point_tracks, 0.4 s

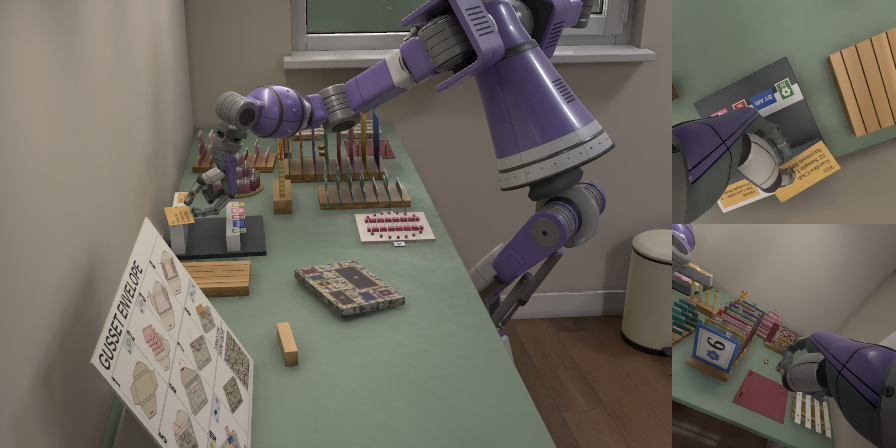R 246 -471 2360, -10 96 28, -100 -9 -3, 0, tips 33 78 94, 29 110 121, 5 40 64, -10 38 59. L -304 -40 1799, -80 60 -3, -52 -72 -46, 12, tips 15 -35 123, 24 -63 125, 6 -61 124, -10 -40 66. Base. Camera 730, -1 -93 -37
0: (428.2, 10.8, 2.327)
1: (426.3, 55.2, 2.360)
2: (419.3, 54.5, 2.360)
3: (0.033, 0.078, 0.094)
4: (0.029, 0.110, 0.121)
5: (0.005, 0.040, 0.064)
6: (-0.010, 0.038, 0.059)
10: (237.4, 170.5, 1.802)
11: (187.8, 198.8, 1.791)
12: (197.0, 209.8, 1.807)
13: (0.015, -0.035, 0.123)
14: (0.024, -0.063, 0.125)
15: (0.006, -0.061, 0.124)
16: (-0.010, -0.040, 0.066)
base: (0.000, 0.000, 0.000)

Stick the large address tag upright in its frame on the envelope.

0: (428.2, 10.8, 2.327)
1: (426.4, 55.1, 2.360)
2: (419.3, 54.5, 2.360)
3: (0.033, 0.078, 0.095)
4: (0.029, 0.111, 0.121)
10: (240.5, 177.6, 1.807)
11: (191.0, 205.3, 1.796)
12: (196.7, 213.0, 1.805)
13: (0.015, -0.033, 0.123)
14: (0.024, -0.060, 0.125)
15: (0.006, -0.060, 0.125)
16: (-0.010, -0.040, 0.067)
